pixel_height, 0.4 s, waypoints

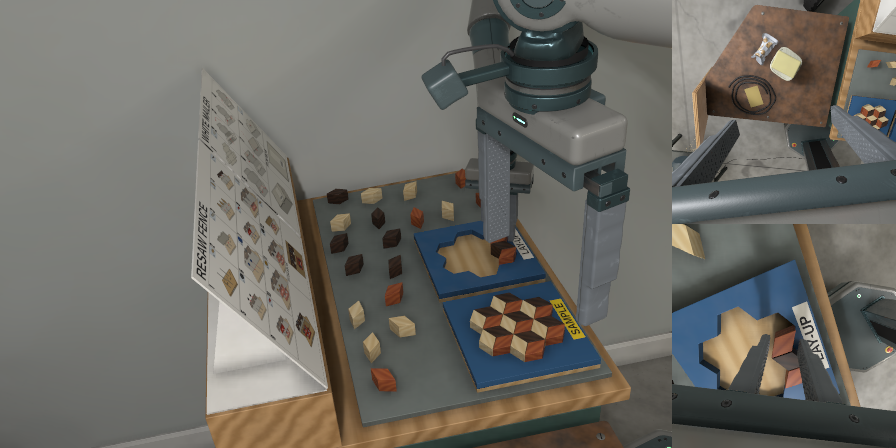R 235 891 1226, 0 100 0, 93 0 -37, 39. L 133 406 504, 0 100 0, -39 0 92, 128. Base. Camera 955, -7 56 83, 99 13 0

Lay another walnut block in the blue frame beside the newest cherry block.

R436206082500521500500 L539263550500500500500 B500500500
